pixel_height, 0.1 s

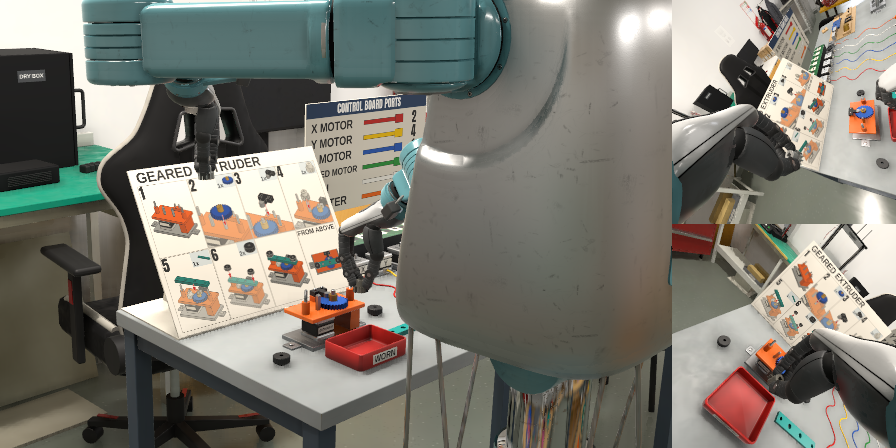R 48 452 1357, -1 100 0, -76 -1 65, 8, tips 15 33 125, 21 57 126, 4 56 125. L -190 264 1320, 0 100 0, 1 0 -100, 8, tips 16 -31 125, 22 -56 126, 4 -53 125. Base. Camera 581, 1 26 97, 100 -2 0

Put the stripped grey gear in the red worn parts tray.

R368304089500507499492t502509497i500492497m500498499 L204163317500500500492t502490497i499508497m500502499 B500500500
